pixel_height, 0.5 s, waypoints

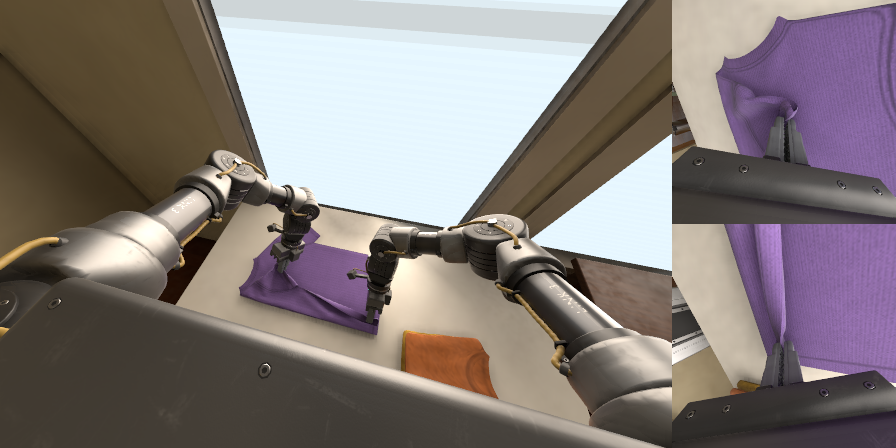R 109 762 176, -12 86 -50, 21 52 83, 3. L -196 760 345, -34 87 -36, 62 50 61, 3. Base. Head 14 54. Camera 785, 0 81 58, 100 0 0

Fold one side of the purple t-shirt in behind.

R369315027516500496521 L281267028514500488521 B500500500
